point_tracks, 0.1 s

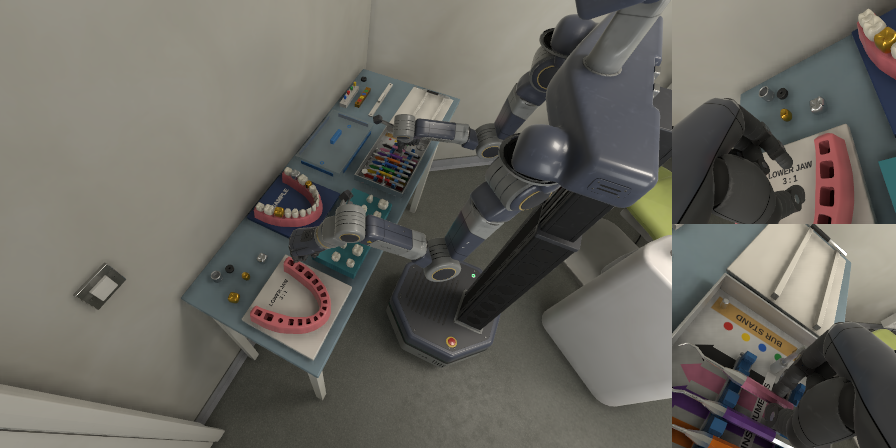R 251 -287 1342, -3 52 85, 49 -74 46, 0, tips 16 36 124, 16 57 126, 7 44 65, -11 42 58, -22 41 52. L -77 78 960, 0 54 84, 98 18 -12, 8, tips 15 -31 124, 15 -63 125, 6 -44 75, -10 -40 66, -21 -39 60. Base. Camera 1025, 0 -54 -84
0: (407.5, 123.4, 1.239)
1: (400.0, 149.1, 1.337)
2: (402.2, 145.7, 1.347)
3: (0.016, 0.036, 0.124)
4: (0.016, 0.057, 0.126)
5: (0.007, 0.044, 0.065)
6: (-0.011, 0.042, 0.058)
7: (-0.022, 0.041, 0.052)
10: (303.4, 228.6, 0.859)
11: (311.7, 252.8, 0.958)
12: (301.8, 250.8, 0.961)
13: (0.015, -0.031, 0.124)
14: (0.015, -0.063, 0.125)
15: (0.006, -0.044, 0.075)
16: (-0.010, -0.040, 0.066)
17: (-0.021, -0.039, 0.060)
base: (0.000, 0.000, 0.000)

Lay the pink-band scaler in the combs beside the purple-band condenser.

0: (406.6, 124.5, 1.247)
1: (400.1, 150.4, 1.344)
2: (402.1, 147.0, 1.353)
3: (0.016, 0.041, 0.122)
4: (0.016, 0.053, 0.124)
6: (-0.011, 0.042, 0.059)
7: (-0.021, 0.041, 0.053)
10: (303.4, 228.5, 0.859)
11: (311.8, 252.7, 0.958)
12: (301.7, 250.8, 0.961)
13: (0.015, -0.030, 0.125)
14: (0.015, -0.064, 0.126)
